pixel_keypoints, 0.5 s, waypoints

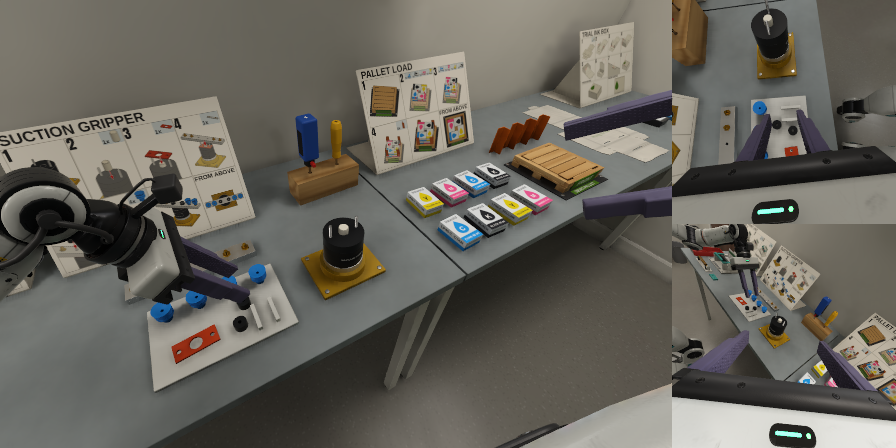R 296 -71 347, -79 14 59, 29 -78 56, 128. L -169 95 482, 42 44 80, 54 58 -61, 47. Base. Camera 520, 0 -72 -69

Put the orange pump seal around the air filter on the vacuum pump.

R886360499760479500736354500 L278633501358678502348630501 B500500500
